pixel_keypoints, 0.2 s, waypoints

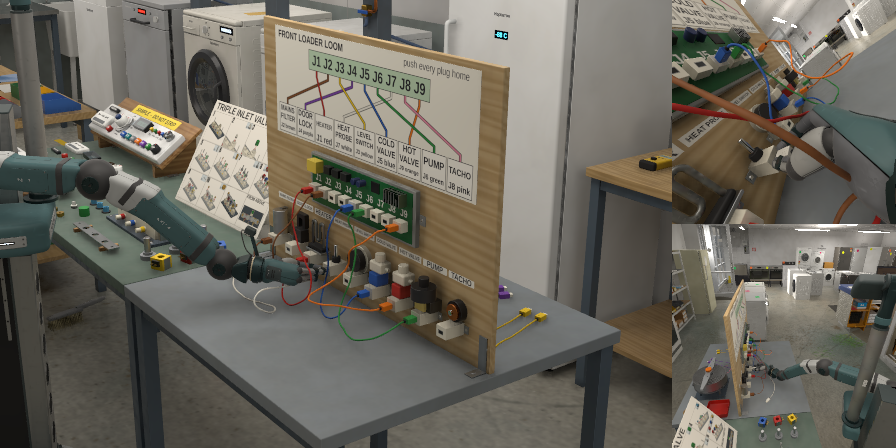R -38 107 2460, 85 -6 53, 52 32 -80, 2, tips 11 36 123, 16 61 126, 7 45 62. Base. Camera 995, -1 -94 -33

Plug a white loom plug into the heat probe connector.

R444568502485561501489564504t511544474i511453469m500500501 B500500500
